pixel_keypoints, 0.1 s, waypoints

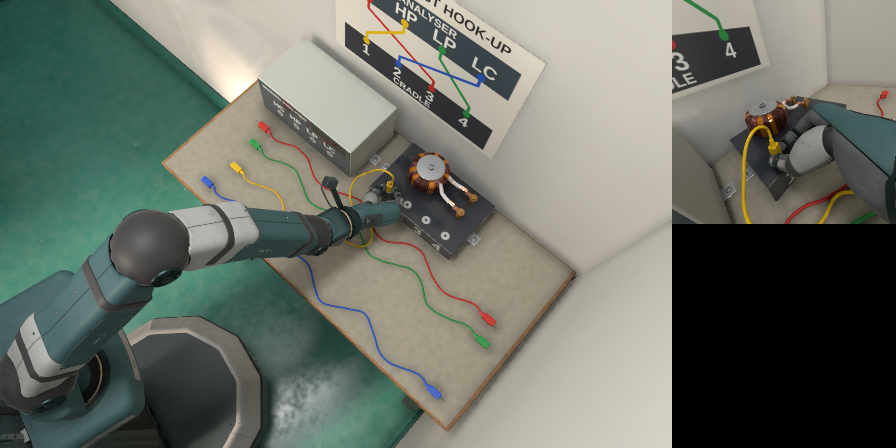R 114 -72 1128, 23 -53 81, 96 25 -11, 1, tips 16 35 124, 16 57 125, 7 45 63. Camera 1087, -2 -35 -94

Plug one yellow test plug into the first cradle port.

R542491502549447502555449503t501500500i500499500m500500500
